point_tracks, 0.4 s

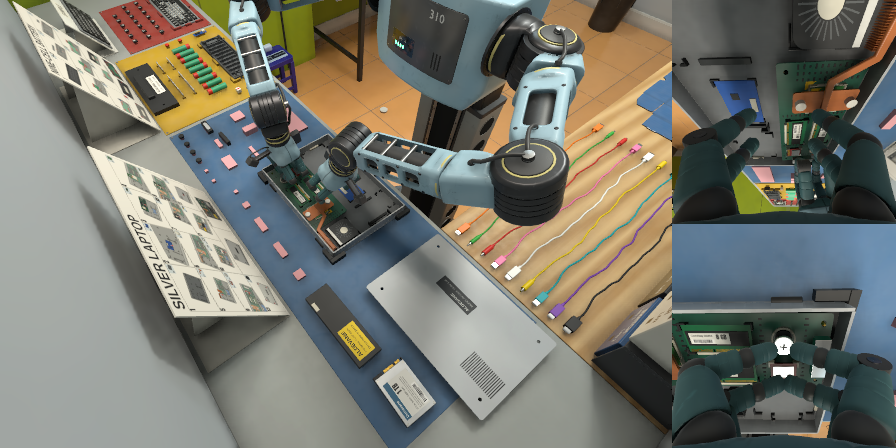R -120 -132 952, 10 50 86, -60 -66 45, 9, tips 19 -13 109, 19 13 109, -19 7 108, -19 -6 108. L -13 -90 881, -19 25 95, -82 49 -30, 57, tips 18 36 131, 19 -36 131, -19 -37 131, -19 36 131. Base. Camera 750, -2 -55 -84
0: (278.7, 141.4, 0.849)
1: (292.6, 176.2, 0.945)
2: (286.6, 169.6, 0.959)
3: (0.019, -0.013, 0.109)
4: (0.019, 0.013, 0.109)
5: (-0.019, 0.007, 0.108)
6: (-0.019, -0.006, 0.108)
10: (339.8, 166.3, 0.767)
11: (316.5, 193.3, 0.869)
12: (342.4, 178.8, 0.892)
13: (0.018, 0.036, 0.131)
14: (0.019, -0.036, 0.131)
15: (-0.019, -0.037, 0.131)
16: (-0.019, 0.036, 0.131)
base: (0.000, 0.000, 0.000)

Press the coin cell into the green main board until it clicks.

0: (278.7, 141.5, 0.849)
1: (291.6, 175.2, 0.948)
2: (287.5, 170.6, 0.957)
3: (0.019, -0.011, 0.107)
4: (0.019, 0.009, 0.106)
5: (-0.019, 0.005, 0.107)
6: (-0.019, -0.005, 0.107)
10: (340.6, 169.6, 0.777)
11: (317.2, 195.7, 0.880)
12: (342.9, 181.3, 0.903)
14: (0.019, -0.037, 0.131)
15: (-0.019, -0.036, 0.131)
16: (-0.019, 0.037, 0.131)
